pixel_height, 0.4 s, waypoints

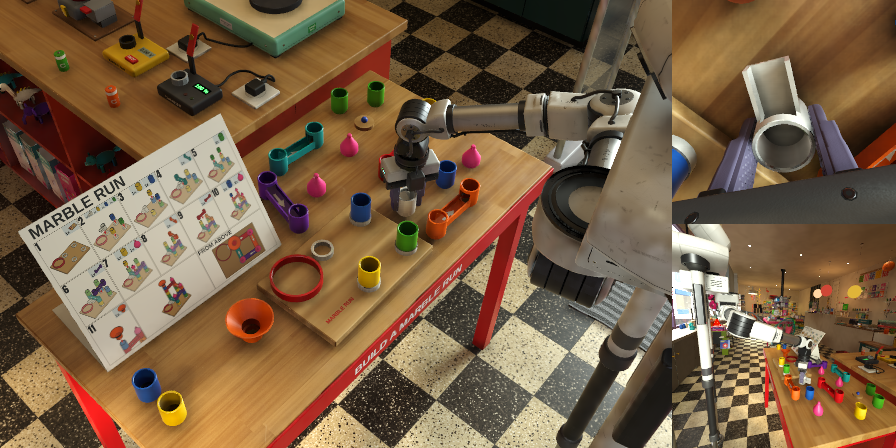R 147 1114 1062, 0 100 0, 96 0 28, 41. Base. Camera 1145, 0 74 67, 100 0 0

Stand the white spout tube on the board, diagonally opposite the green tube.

R404187077500477499491 B500500500
